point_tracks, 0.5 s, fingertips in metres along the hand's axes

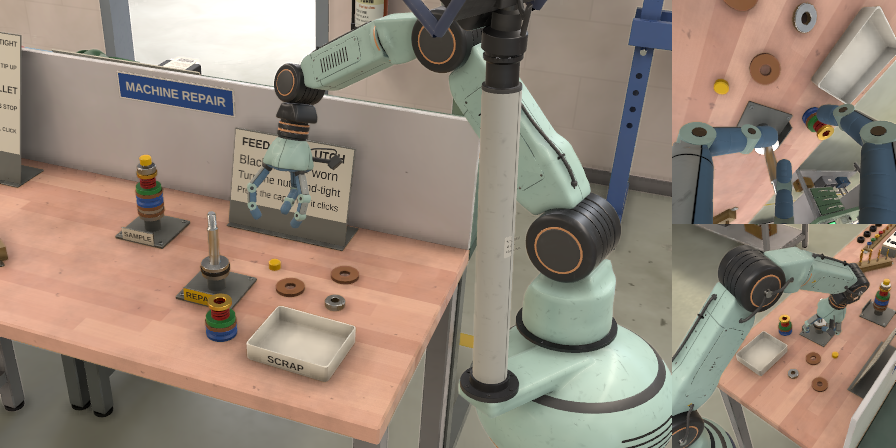R -106 -18 1687, -15 97 18, -34 12 -93, 54, tips 0 -15 132, 39 22 147, -39 23 146. Base. Camera 1000, 1 -86 -50
0: (289.0, 152.4, 1.665)
1: (287.4, 211.8, 1.722)
2: (272.2, 216.0, 1.652)
3 thumb: (0.000, -0.015, 0.132)
4 index: (0.039, 0.022, 0.147)
5 middle: (-0.039, 0.023, 0.146)
base: (0.000, 0.000, 0.000)

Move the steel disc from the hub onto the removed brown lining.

0: (236.5, 129.3, 1.646)
1: (236.2, 190.7, 1.700)
2: (218.9, 193.3, 1.630)
3 thumb: (0.000, -0.016, 0.133)
